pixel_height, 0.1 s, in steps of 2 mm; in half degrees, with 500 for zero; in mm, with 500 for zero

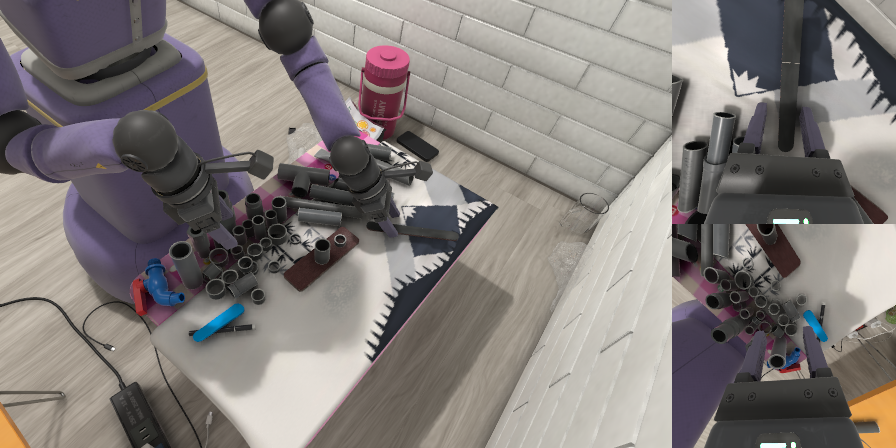R -132 481 362, 31 95 9, 26 0 -97, 42. L 140 628 496, 52 85 -9, -18 1 -98, 38. Camera 928, 4 79 61, 100 -5 0

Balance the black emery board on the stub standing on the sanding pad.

R225225223500500500500 L391220150
